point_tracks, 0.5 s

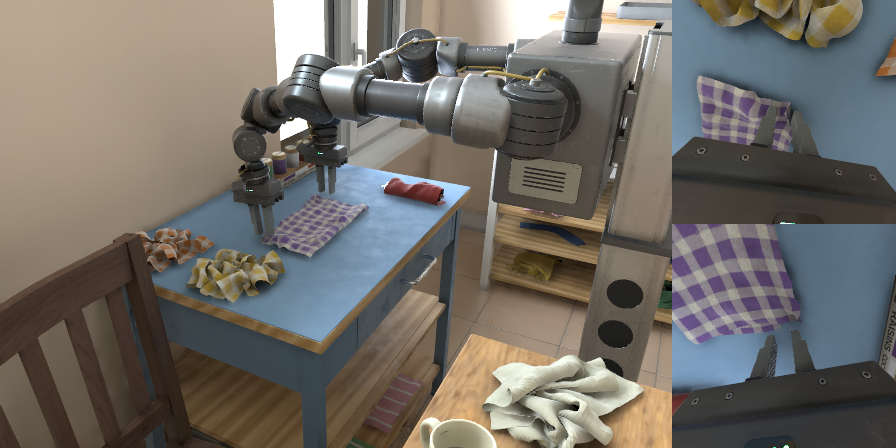R -25 -99 1612, 3 91 41, -87 -18 46, 22. L -167 14 1362, 12 92 37, -86 -9 50, 22. Base. Camera 1385, -1 -90 -43
0: (324.2, 145.0, 1.563)
1: (332.4, 188.2, 1.603)
2: (319.4, 185.9, 1.622)
10: (254.7, 179.9, 1.317)
11: (256.1, 228.0, 1.372)
12: (270.6, 229.8, 1.351)
base: (0.000, 0.000, 0.000)

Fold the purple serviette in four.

0: (328.3, 130.3, 1.540)
1: (338.5, 175.0, 1.577)
2: (319.5, 171.5, 1.604)
10: (258.4, 162.8, 1.288)
11: (251.2, 210.1, 1.352)
12: (272.6, 215.2, 1.325)
